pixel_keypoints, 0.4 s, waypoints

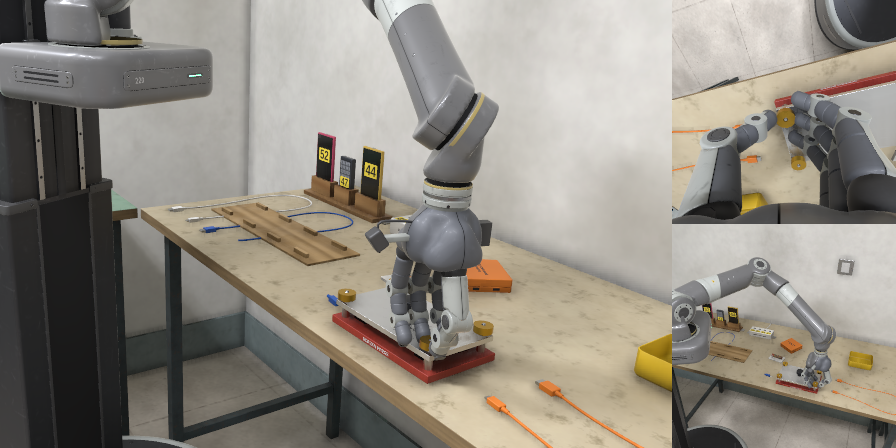R 124 143 891, -6 95 30, -31 -30 90, 23, tips 0 -22 175, 30 18 177, 0 24 179, -30 18 176. Base. Camera 458, 5 -95 -30

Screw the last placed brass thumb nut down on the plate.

R604533501611672505579652497t500495500i500505500m500504500r500505500 B500500500
